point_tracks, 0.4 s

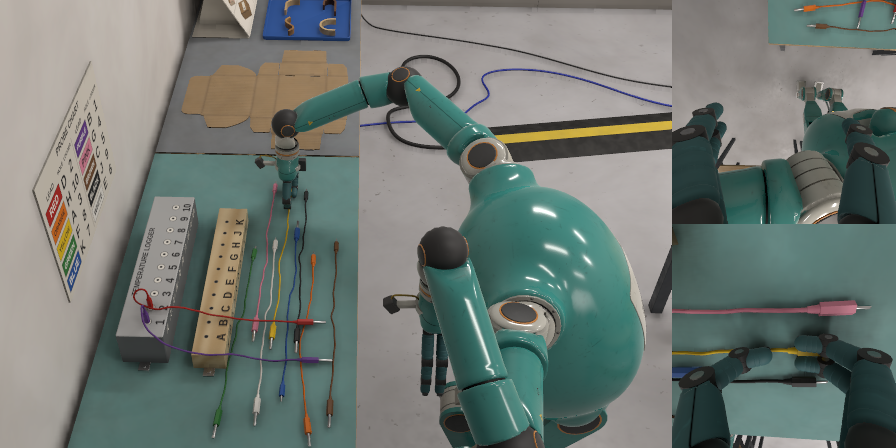R -122 -59 2170, -1 78 62, 5 -62 78, 21, tips 0 -20 129, 12 18 130, -12 18 130. L 157 209 1382, 0 72 69, 4 -69 72, 126, tips 0 75 145, 12 -74 147, -12 -74 147. Base. Camera 1449, 0 -73 -69
0: (286.8, 162.0, 2.096)
1: (287.4, 205.0, 2.154)
2: (288.9, 195.5, 2.186)
3: (0.000, -0.020, 0.129)
4: (0.012, 0.018, 0.130)
5: (-0.012, 0.018, 0.130)
10: (435.6, 301.4, 1.299)
11: (427.9, 315.2, 1.435)
12: (431.7, 385.7, 1.329)
13: (0.000, 0.075, 0.145)
14: (0.012, -0.074, 0.147)
15: (-0.012, -0.074, 0.147)
base: (0.000, 0.000, 0.000)

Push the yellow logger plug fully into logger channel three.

0: (294.7, 155.5, 2.119)
1: (295.2, 198.4, 2.176)
2: (296.6, 188.8, 2.210)
4: (0.012, 0.019, 0.132)
5: (-0.012, 0.019, 0.131)
10: (435.5, 301.3, 1.299)
11: (427.8, 315.1, 1.435)
12: (431.6, 385.6, 1.329)
